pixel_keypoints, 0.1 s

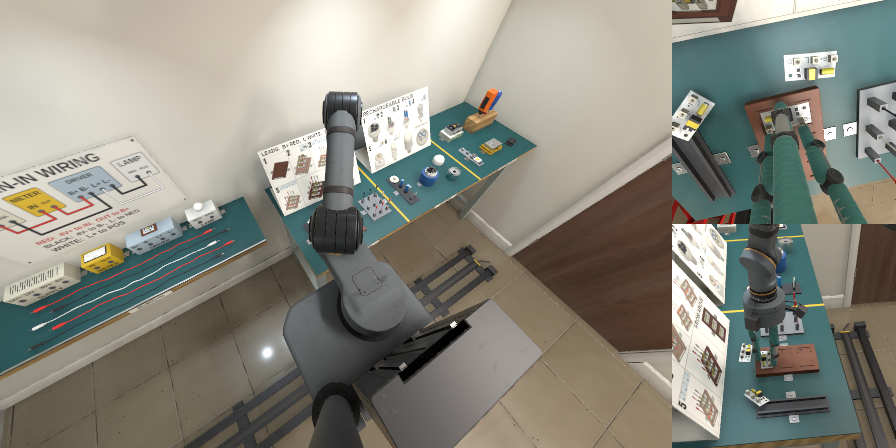R 19 -61 1047, 0 53 85, 47 -75 47, 37. Camera 893, 0 -53 -85

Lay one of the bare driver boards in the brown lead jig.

R504453501499487497507471504
